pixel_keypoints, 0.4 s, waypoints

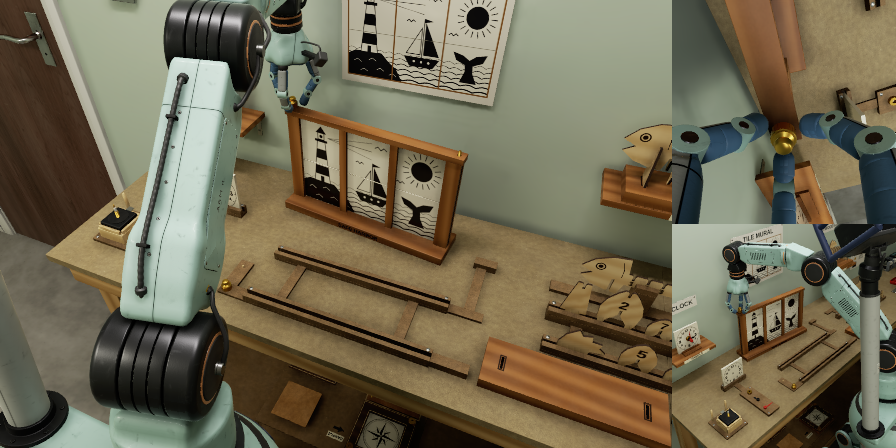R -91 -256 1031, 1 75 67, -96 19 -20, 29, tips 0 -23 147, 19 11 146, -19 11 147. Base. Camera 754, -1 -75 -66

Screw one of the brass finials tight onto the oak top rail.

R451230499459311502452318497t500509500i493496501m508495500 B500500500
